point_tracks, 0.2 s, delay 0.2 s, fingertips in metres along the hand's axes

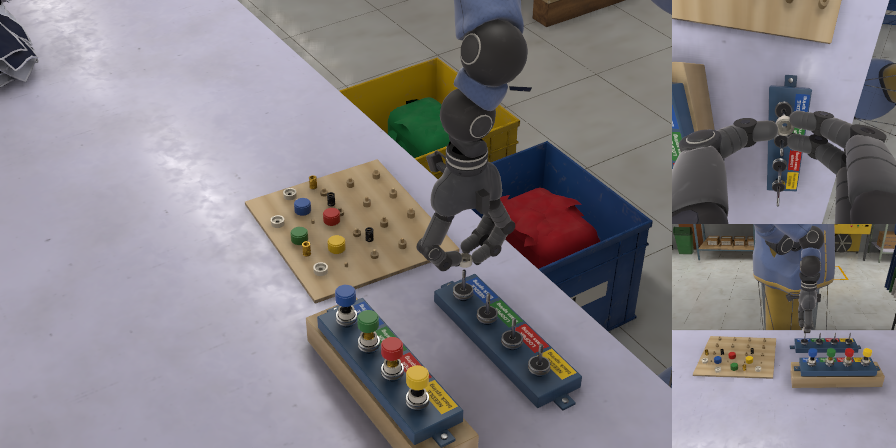R 197 53 1717, 5 78 62, 87 -35 36, 12, tips 0 -19 159, 15 16 161, -15 15 160. Base. Camera 2124, -4 -78 -62
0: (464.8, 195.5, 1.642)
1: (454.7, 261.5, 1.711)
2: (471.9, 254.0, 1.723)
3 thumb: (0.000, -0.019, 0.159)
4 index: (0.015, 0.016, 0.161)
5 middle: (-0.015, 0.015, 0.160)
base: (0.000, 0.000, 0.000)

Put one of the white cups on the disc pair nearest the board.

0: (464.8, 199.1, 1.646)
1: (457.9, 263.5, 1.717)
2: (468.7, 258.8, 1.724)
3 thumb: (0.000, -0.018, 0.158)
4 index: (0.015, 0.013, 0.159)
5 middle: (-0.015, 0.014, 0.160)
